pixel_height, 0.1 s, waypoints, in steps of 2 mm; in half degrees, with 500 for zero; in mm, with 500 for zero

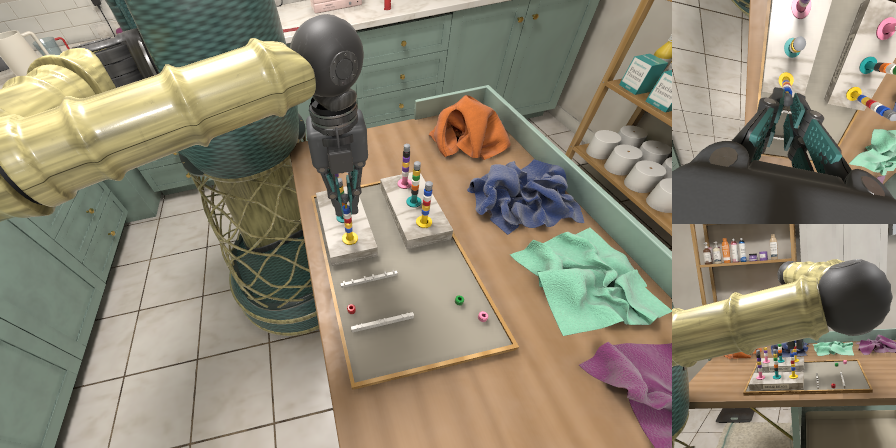R -29 395 408, 0 100 0, 100 0 10, 12. Camera 1383, -8 75 66, 99 11 0

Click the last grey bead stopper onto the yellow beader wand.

R345203486500501500488
